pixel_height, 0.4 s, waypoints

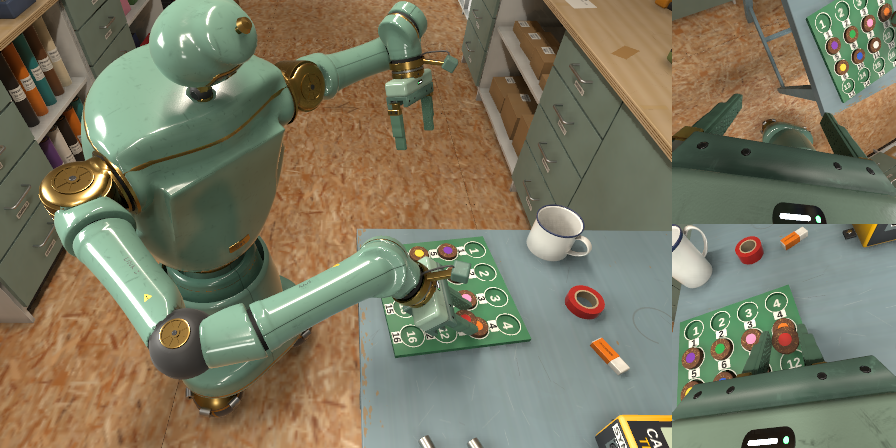R 218 657 405, 74 68 1, 2 0 -100, 37. L 167 557 785, 20 92 -33, -60 -15 -79, 110. Camera 709, 0 73 69, 100 0 0

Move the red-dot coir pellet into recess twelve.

R446321038500502501496 L415133152500500500500
